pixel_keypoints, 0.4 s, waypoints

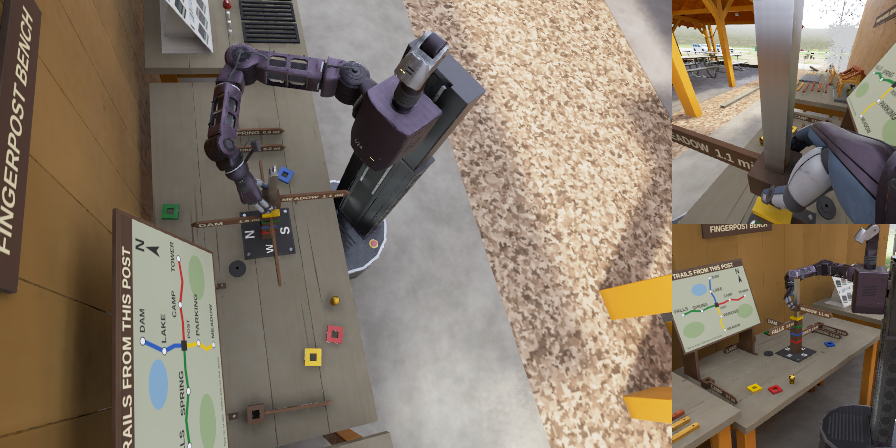R -193 -74 1086, 43 21 88, 20 93 -32, 43, tips 13 12 105, 19 68 105, 5 68 105, -8 36 47, -18 35 43. Base. Camera 1303, 20 -36 -91

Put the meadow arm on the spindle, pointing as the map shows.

R407450533432457528434480532t503538487i498479496m500481495r500499501l501499501 B500500500
